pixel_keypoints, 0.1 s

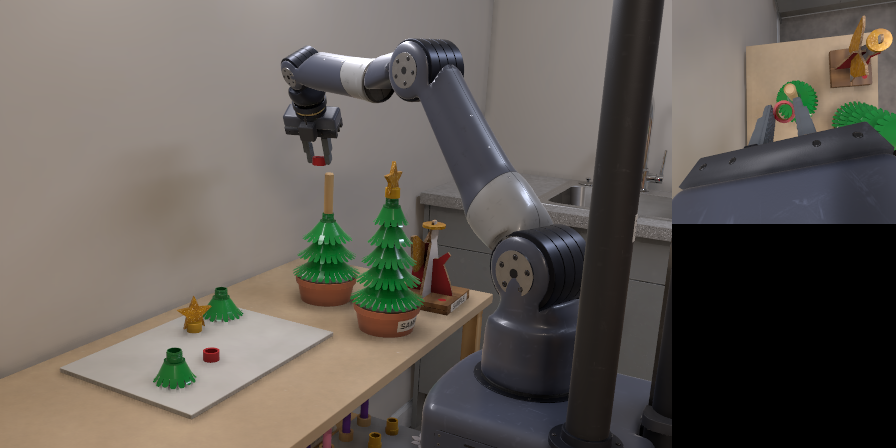R -35 -143 1661, 13 71 70, 95 11 -28, 28. Base. Camera 588, 3 -97 -24

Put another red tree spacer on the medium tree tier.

R483332516486397513495399518 B500500500
